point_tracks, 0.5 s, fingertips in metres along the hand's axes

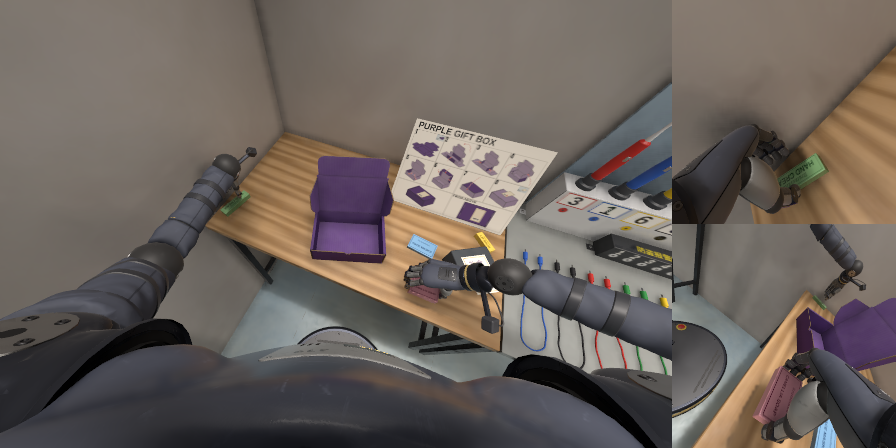R 249 186 635, 0 51 86, -93 -31 18, 76, tips 15 0 125, 21 92 126, 4 90 125, -12 90 122, -27 90 109. L -384 -122 838, 0 52 86, 81 50 -31, 44, tips 15 -18 124, 21 -76 125, 4 -77 126, -12 -77 122, -27 -79 109. Base. Head 5 59. Camera 723, 0 -52 -86
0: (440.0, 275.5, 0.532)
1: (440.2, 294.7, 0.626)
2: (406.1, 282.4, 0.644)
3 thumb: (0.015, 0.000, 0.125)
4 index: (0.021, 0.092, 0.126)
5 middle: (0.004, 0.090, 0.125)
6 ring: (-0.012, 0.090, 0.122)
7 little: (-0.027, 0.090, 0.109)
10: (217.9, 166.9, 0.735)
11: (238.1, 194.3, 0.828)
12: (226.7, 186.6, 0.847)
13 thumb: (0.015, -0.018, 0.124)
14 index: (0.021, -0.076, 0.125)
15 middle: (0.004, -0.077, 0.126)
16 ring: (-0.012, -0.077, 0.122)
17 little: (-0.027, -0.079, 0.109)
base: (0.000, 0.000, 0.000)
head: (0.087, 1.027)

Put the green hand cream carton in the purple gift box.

0: (408.9, 259.7, 0.528)
1: (405.5, 283.9, 0.622)
2: (385.7, 260.8, 0.650)
3 thumb: (0.014, 0.009, 0.126)
4 index: (0.021, 0.090, 0.126)
5 middle: (0.005, 0.085, 0.125)
6 ring: (-0.012, 0.089, 0.122)
7 little: (-0.028, 0.091, 0.109)
10: (223.8, 177.1, 0.777)
11: (241.6, 201.4, 0.871)
12: (232.2, 195.1, 0.888)
13 thumb: (0.015, -0.023, 0.124)
14 index: (0.021, -0.072, 0.125)
15 middle: (0.004, -0.071, 0.125)
16 ring: (-0.012, -0.071, 0.122)
17 little: (-0.027, -0.075, 0.109)
